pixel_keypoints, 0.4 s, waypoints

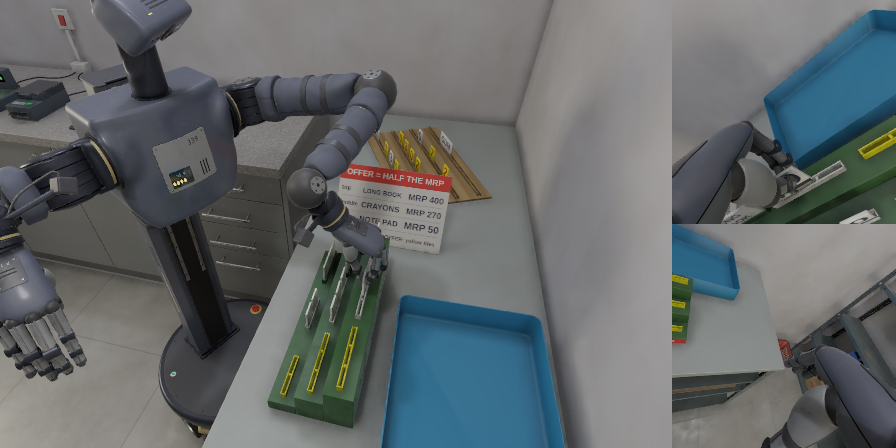R -386 153 573, 1 76 65, 61 51 -60, 96, tips 15 -12 123, 21 106 124, 4 106 125, -13 107 122, -28 104 102. L 58 104 817, 6 76 65, -97 -10 20, 0, tips 15 -40 125, 24 -54 126, 7 -55 125, -10 -42 56, -22 -42 51. Base. Camera 1641, -1 -76 -66

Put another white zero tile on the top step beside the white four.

R186574500t500500500 L525510502522575502531577501t502485495i498508497m499507497r500501501l500500500 B500500500
